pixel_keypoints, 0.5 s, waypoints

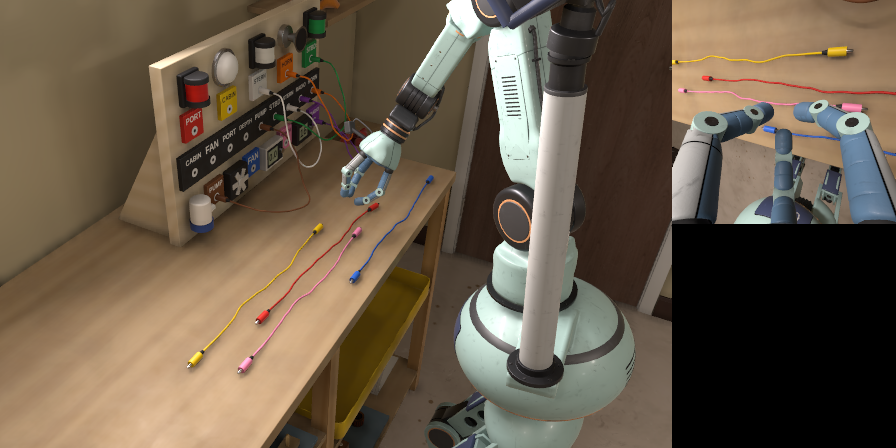R 35 -65 1419, -54 80 25, 67 24 70, 23, tips 0 -20 146, 17 9 147, -17 9 147. Base. Camera 877, 4 -83 -56

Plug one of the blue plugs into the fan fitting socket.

R534465476519549473527541484t500500501i500500500m500500500 B500500500
